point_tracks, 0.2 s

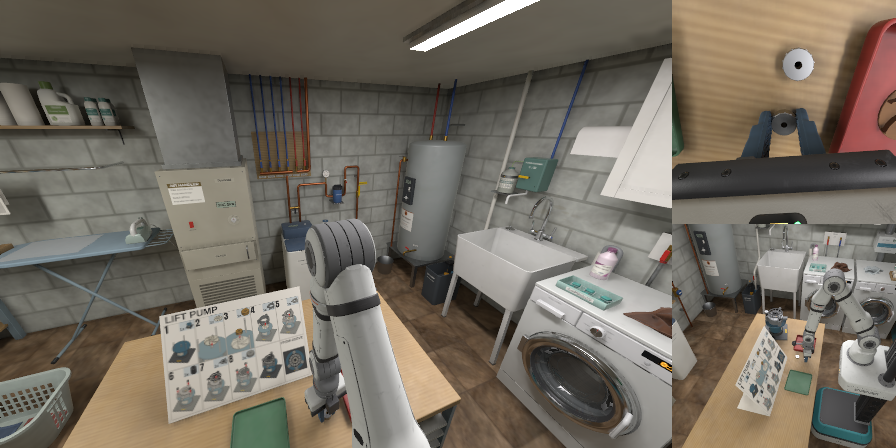R -27 554 658, 0 92 39, 85 -21 48, 26. Base. Camera 780, 0 -92 -39
0: (325.1, 385.7, 0.611)
1: (318.8, 416.5, 0.647)
2: (332.5, 406.9, 0.669)
base: (0.000, 0.000, 0.000)

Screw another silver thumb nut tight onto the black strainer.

0: (325.2, 385.6, 0.611)
1: (322.8, 413.6, 0.654)
2: (328.8, 409.4, 0.663)
base: (0.000, 0.000, -0.001)
